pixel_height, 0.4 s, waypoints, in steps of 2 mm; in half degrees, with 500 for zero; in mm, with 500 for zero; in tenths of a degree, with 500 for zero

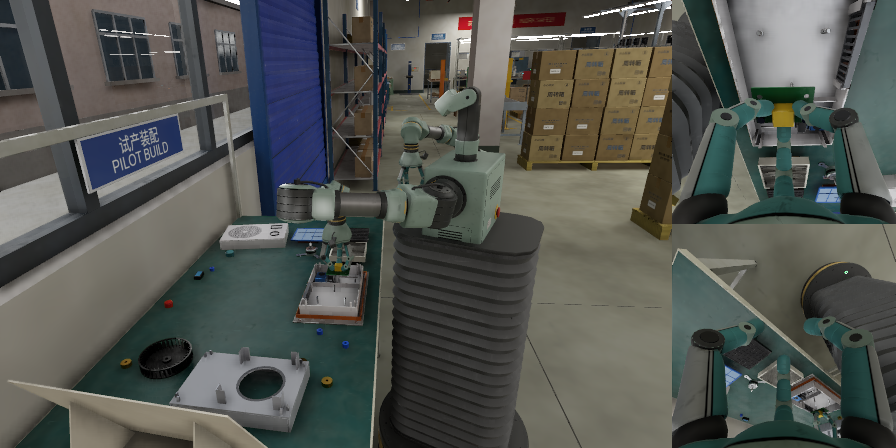R 289 498 1668, 0 100 0, 15 0 -99, 53, tips 0 -34 147, 30 17 147, -30 17 147. L -14 620 1217, 0 100 0, -93 0 -36, 23, tips 0 19 146, 18 -11 146, -15 -9 146. Base. Camera 1545, -1 36 93, 100 3 0

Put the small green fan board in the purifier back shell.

R409186524t500500500i500501501m500501501 L346264444501497499485t500487494i484512491m513508493 B500500500
